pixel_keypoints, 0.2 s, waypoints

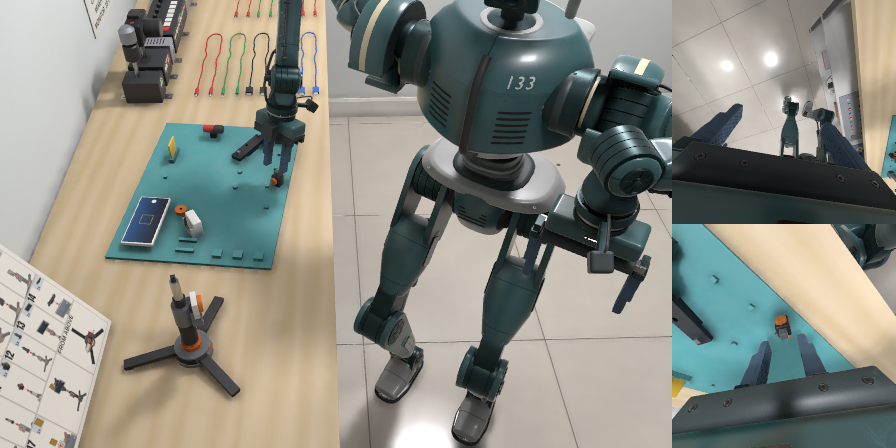R -140 -139 1475, -15 82 56, 79 44 -43, 38. L 313 78 838, 0 70 71, -85 -38 37, 110. Base. Camera 1025, 0 -70 -71

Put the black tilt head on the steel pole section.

R444340501430402502448416502 L761491500 B499500500
